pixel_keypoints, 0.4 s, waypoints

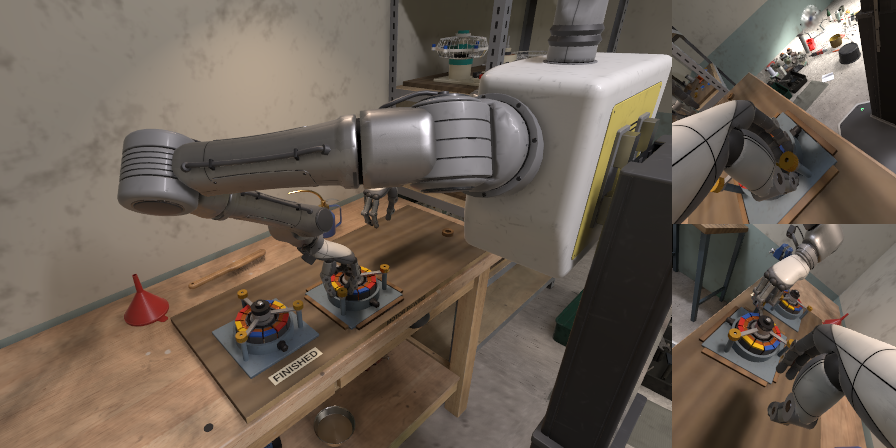R 133 -14 1155, 4 88 47, -80 31 -52, 40, tips 14 22 134, 25 79 136, 6 79 135, -11 44 71. L 12 162 979, 4 89 46, -90 23 -38, 27, tips 15 -29 134, 26 -73 136, 6 -72 135, -11 -44 71. Base. Camera 709, -4 -88 -47

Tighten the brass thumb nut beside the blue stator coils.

R545434499551488497538495501t500499500m500500500r500500500 L503535497502603492509590506t500500500r500500499 B500500500
